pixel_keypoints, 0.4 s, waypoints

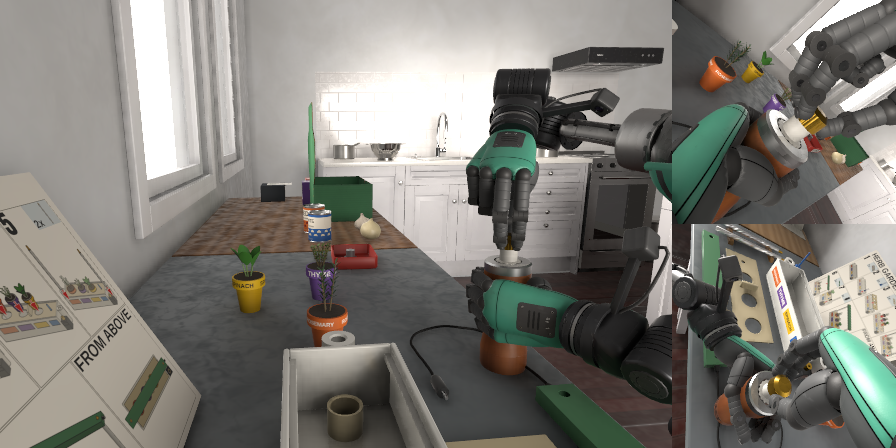R 218 16 543, -2 99 16, -48 13 -87, 18, tips 14 30 124, 24 63 124, 6 65 125, -10 41 57, -22 41 51. L 221 73 599, 12 -17 98, 99 2 -12, 9, tips 16 -33 122, 21 -61 124, 4 -53 123, -12 -59 122, -27 -63 108. Base. Camera 299, -1 -98 -20

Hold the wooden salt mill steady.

R683370495678516481666518517t504523491i498491497m499489495r500501499l500501499 L685626502666580502651580500t499484495i500506498m500500500r500499500l500503500 B500500500
